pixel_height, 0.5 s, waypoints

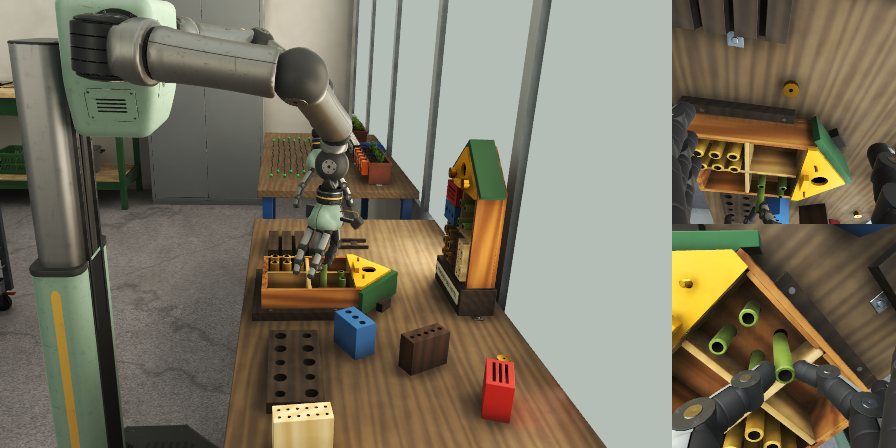R -8 537 1244, -4 100 -7, -54 -8 -84, 10, tips 0 -14 145, 23 88 141, 0 14 146, -23 77 145. L -18 477 1531, 4 95 -30, 99 0 15, 126, tips 0 75 145, 23 -74 147, 0 -74 147, -23 -74 147. Base. Camera 659, 1 33 94, 100 -4 0

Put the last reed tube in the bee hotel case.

R323264115500500500490t500511496i500501499m500484494r500500500 L322201181501501500500t500500500i500501500m500500500r500500500 B500500500
